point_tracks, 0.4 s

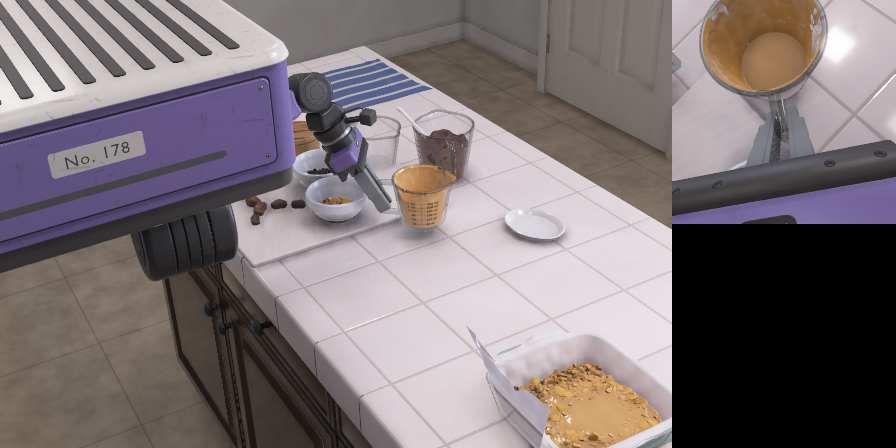R 90 -42 1856, 55 75 38, -12 52 -85, 11. Camera 996, -7 -85 -51
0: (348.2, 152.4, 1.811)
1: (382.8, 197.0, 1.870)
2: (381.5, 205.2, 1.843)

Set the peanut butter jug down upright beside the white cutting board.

0: (348.9, 165.7, 1.825)
1: (383.5, 210.9, 1.878)
2: (382.7, 216.2, 1.861)
